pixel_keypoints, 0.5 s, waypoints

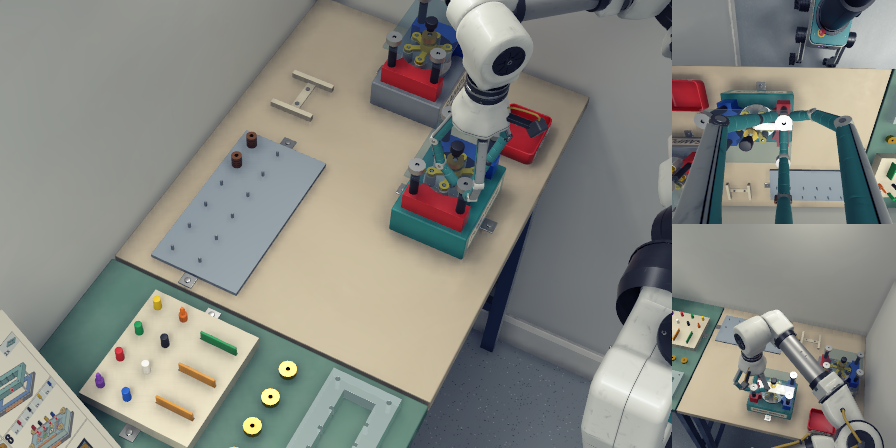R 195 -59 1679, -4 60 80, -83 42 -36, 20, tips 0 -16 198, 14 8 198, -15 8 198. Base. Camera 1439, 4 -60 -80

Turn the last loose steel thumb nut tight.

R639360500631422504624457496t500496500i503502501m496502501
